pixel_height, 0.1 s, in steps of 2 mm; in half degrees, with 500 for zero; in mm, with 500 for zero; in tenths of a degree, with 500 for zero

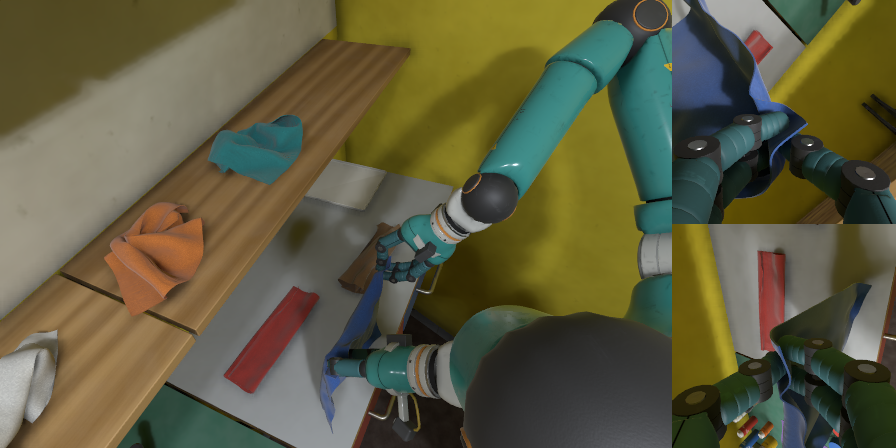R 46 568 444, -58 80 15, 73 59 -35, 0, tips 0 -5 146, 12 4 147, -12 4 148. L -41 566 267, -74 57 35, -67 -65 -35, 0, tips 0 1 145, 12 -5 147, -12 -8 148. Base. Camera 1659, -5 71 70, 100 7 0

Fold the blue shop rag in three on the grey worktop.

R387268543499500498500t500515493i500489494m500487494 L340367544498502501500t500486492i500512494m500515493 B500500500
